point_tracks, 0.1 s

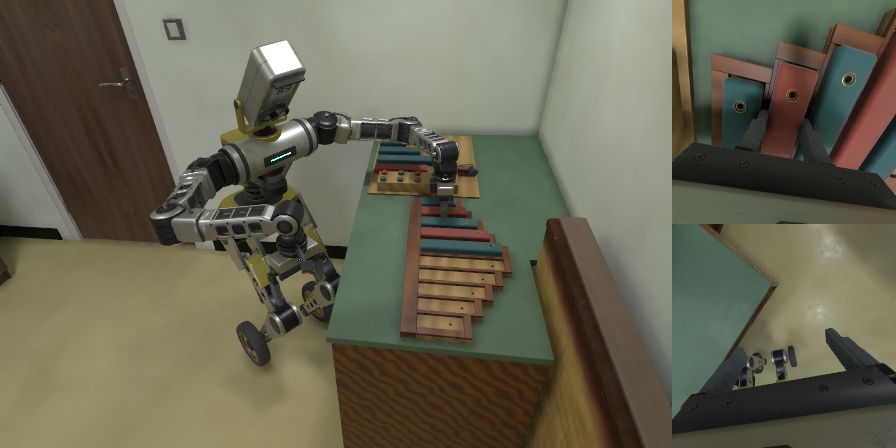R -88 154 1067, 7 80 60, -77 42 -48, 110. L 346 -43 1413, 11 80 59, -16 60 -78, 43. Base. Camera 1652, -7 -80 -60
0: (292.3, 248.6, 0.995)
1: (319.6, 273.6, 1.098)
2: (276.3, 300.1, 1.036)
10: (444.2, 177.3, 1.342)
11: (443.0, 215.2, 1.389)
12: (442.5, 203.9, 1.438)
base: (0.000, 0.000, 0.000)

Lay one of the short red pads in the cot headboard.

0: (292.3, 248.7, 0.995)
1: (319.6, 273.7, 1.098)
2: (276.3, 300.2, 1.036)
10: (445.5, 179.0, 1.346)
11: (443.0, 215.9, 1.396)
12: (442.5, 206.4, 1.438)
